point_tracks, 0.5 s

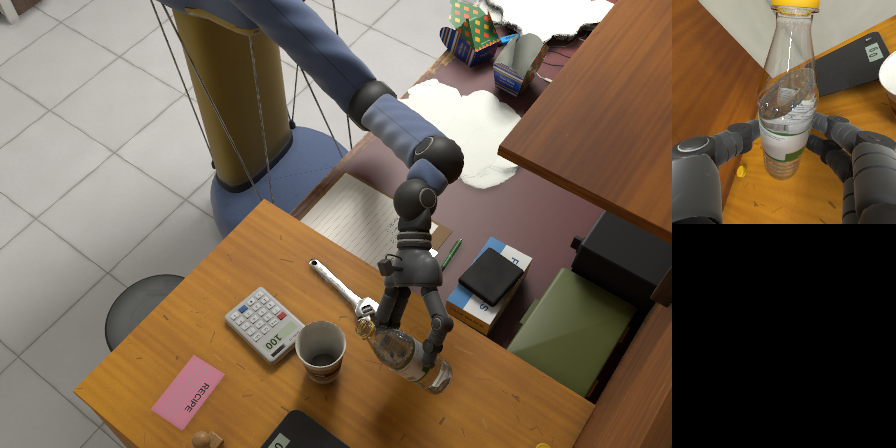R 129 220 1208, -4 99 -14, -66 8 75, 52, tips 0 -37 176, 15 38 178, -15 37 177. Camera 1267, -3 -56 -82
0: (412.4, 282.0, 1.224)
1: (427.0, 354.0, 1.181)
2: (395.4, 351.7, 1.235)
3: (0.000, -0.037, 0.176)
4: (0.015, 0.038, 0.178)
5: (-0.015, 0.037, 0.177)

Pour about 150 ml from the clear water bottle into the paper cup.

0: (413.7, 283.9, 1.217)
1: (415.2, 357.1, 1.184)
2: (396.3, 351.7, 1.235)
3: (0.000, -0.027, 0.173)
4: (0.015, 0.028, 0.176)
5: (-0.015, 0.028, 0.176)
